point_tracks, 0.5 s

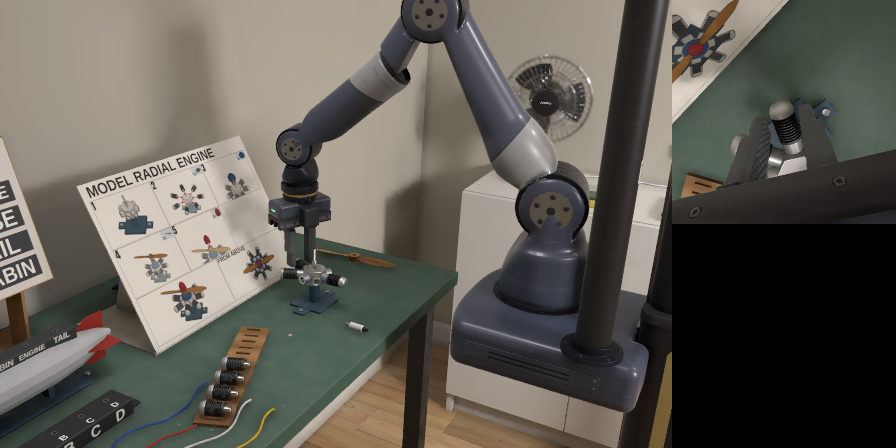R -69 65 1390, -1 94 35, 84 -18 52, 28. Base. Camera 625, 2 -94 -35
0: (298.8, 197.4, 1.349)
1: (288.3, 259.3, 1.378)
2: (309.8, 254.2, 1.403)
base: (0.000, 0.000, 0.000)

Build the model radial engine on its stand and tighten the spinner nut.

0: (282.4, 178.3, 1.254)
1: (272.2, 246.3, 1.278)
2: (293.3, 239.0, 1.313)
